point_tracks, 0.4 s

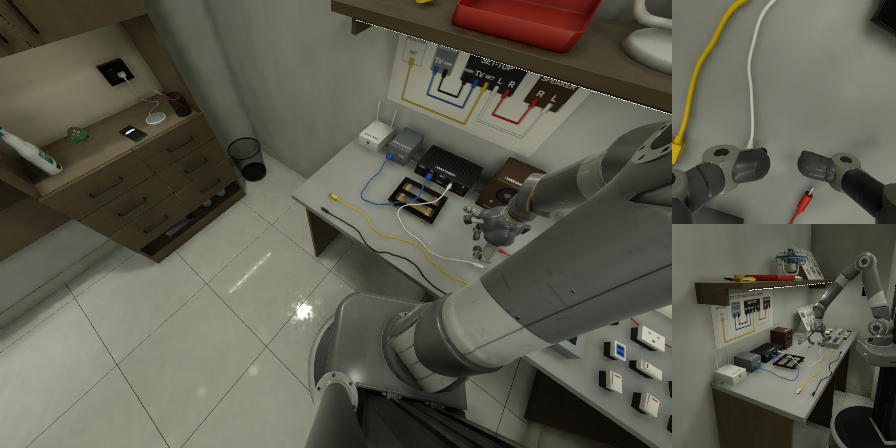R 459 66 738, 2 46 89, 25 -86 45, 21, tips 0 -23 157, 30 124 157, 0 21 160, -30 125 157. Base. Camera 741, 0 -51 -86
0: (497.0, 226.6, 0.631)
1: (474.6, 248.7, 0.728)
2: (474.2, 237.4, 0.747)
3: (0.000, -0.023, 0.157)
4: (0.030, 0.124, 0.157)
5: (0.000, 0.021, 0.160)
6: (-0.030, 0.125, 0.157)
base: (0.000, 0.000, 0.000)

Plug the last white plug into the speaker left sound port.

0: (505.0, 239.2, 0.622)
1: (480.3, 260.4, 0.718)
2: (481.8, 249.3, 0.736)
3: (0.000, -0.024, 0.158)
4: (0.030, 0.124, 0.158)
